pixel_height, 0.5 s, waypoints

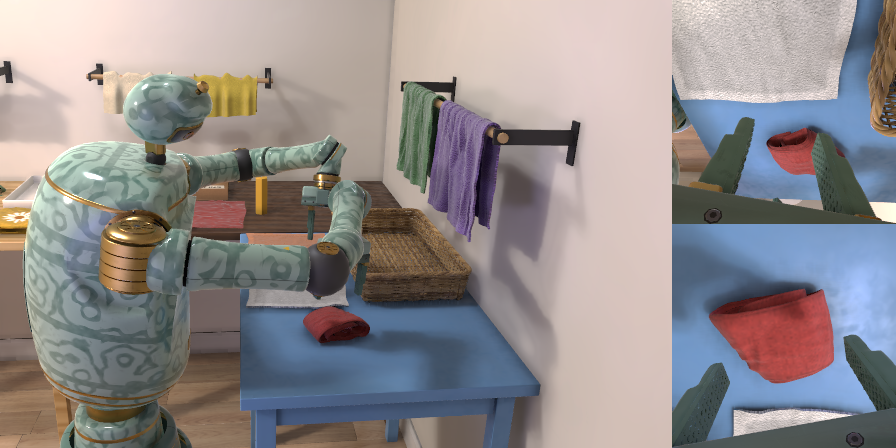R 29 607 1294, -8 100 -3, -89 -8 -45, 92. L -13 554 1498, -5 94 -34, 99 0 -17, 47. Base. Camera 715, 1 33 94, 100 -4 0

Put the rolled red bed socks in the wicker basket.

R333289113505502491513 B500500500
